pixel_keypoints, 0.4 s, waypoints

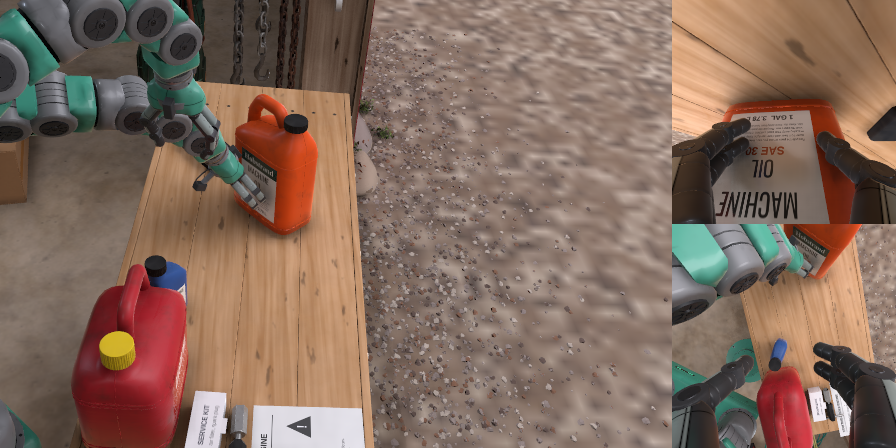R -267 -140 1261, -7 61 79, 98 17 -4, 65, tips 0 -42 145, 12 40 147, -12 41 147. L -206 -77 1651, 31 46 83, -61 -57 55, 73, tips 0 45 145, 12 -44 146, -12 -46 146. Camera 1990, 11 -75 -65

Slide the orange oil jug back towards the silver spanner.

R340301500324373500370384500t500500500i500500500m500500500 L393384528414416522426448519t500500500i500501500m500502500
